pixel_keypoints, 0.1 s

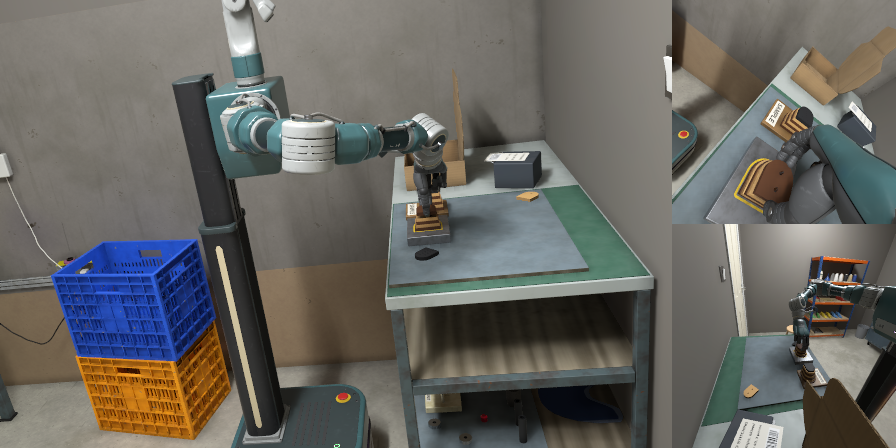R 214 -44 1531, 13 93 34, 10 -35 93, 48, tips 15 13 124, 24 76 126, 6 76 125, -10 42 58, -22 41 52. Camera 1458, -15 -93 -35

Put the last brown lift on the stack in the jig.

R584401501589479506588468497t501508500i500496499m500496500r500500500l501499501
